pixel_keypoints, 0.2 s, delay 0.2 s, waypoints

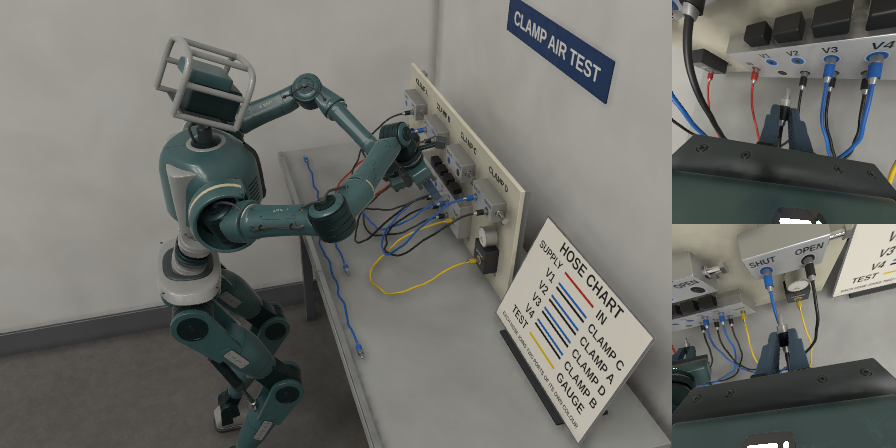R 251 -79 1714, 53 62 58, 22 56 -80, 14. L 215 -133 2023, 42 24 88, 21 91 -35, 13. Base. Camera 1228, -4 -82 -58

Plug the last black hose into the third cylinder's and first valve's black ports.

R575405500595449497598455503 L558428538572449538570441535 B500500500
